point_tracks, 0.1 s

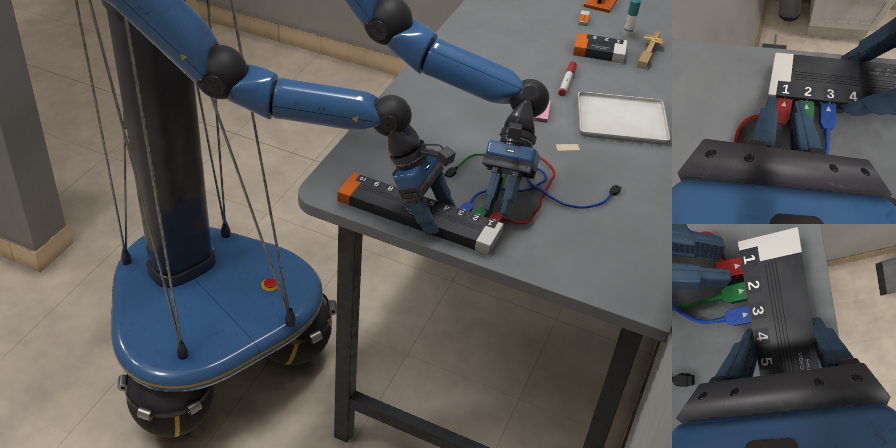R 196 -16 1763, 43 81 40, -47 58 -66, 70. L 309 -32 1762, -30 95 -10, -87 -22 44, 21. Base. Camera 1174, 1 -75 -66
0: (412.4, 162.2, 1.715)
1: (446.7, 201.4, 1.792)
2: (427.8, 228.3, 1.733)
10: (513.8, 147.5, 1.775)
11: (486.3, 204.2, 1.771)
12: (506.8, 208.9, 1.753)
base: (0.000, 0.000, 0.000)

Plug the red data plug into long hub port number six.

0: (412.5, 165.3, 1.721)
1: (445.5, 204.8, 1.797)
2: (429.5, 229.2, 1.744)
10: (513.6, 153.0, 1.770)
11: (484.2, 209.0, 1.766)
12: (505.0, 214.5, 1.749)
